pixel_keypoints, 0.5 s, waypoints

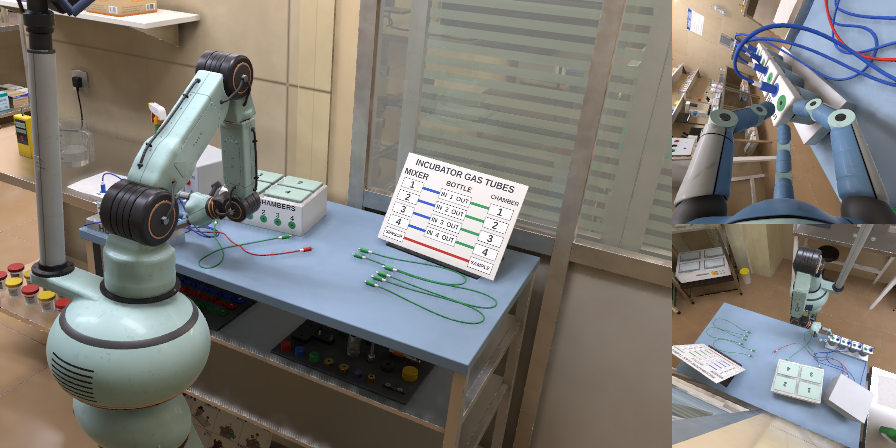R -447 -28 1900, -83 9 55, 26 94 23, 26, tips 0 -20 147, 19 10 147, -18 10 147. Base. Camera 897, 5 -91 -42

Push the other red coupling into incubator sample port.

R378475492344472493348491492t500500500i500500501m500499500 B500500500
